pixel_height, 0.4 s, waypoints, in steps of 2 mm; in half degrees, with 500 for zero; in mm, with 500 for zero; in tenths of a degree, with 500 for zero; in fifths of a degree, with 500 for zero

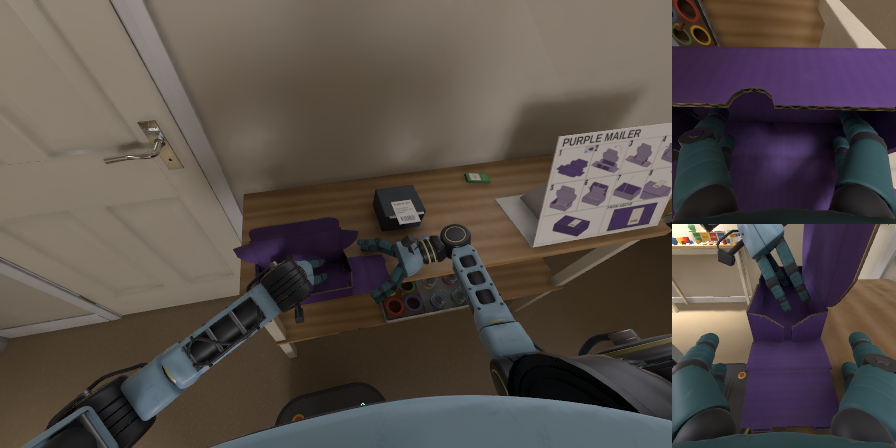R 84 592 301, -93 34 -16, -17 0 99, 112, tips 19 -74 126, 19 74 126, -19 74 126, -19 -74 126. L -97 590 290, -7 86 51, -98 3 -18, 112, tips 18 66 131, 19 -66 131, -19 -66 131, -19 66 131. Base. Head -12 53. Camera 1424, 0 80 60, 100 0 0

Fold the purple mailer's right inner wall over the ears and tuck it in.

R368269416t500500500i500500500m500499500r500501500 L298276406500500500500t500500500i500500500m500501500r500500500 B500500500
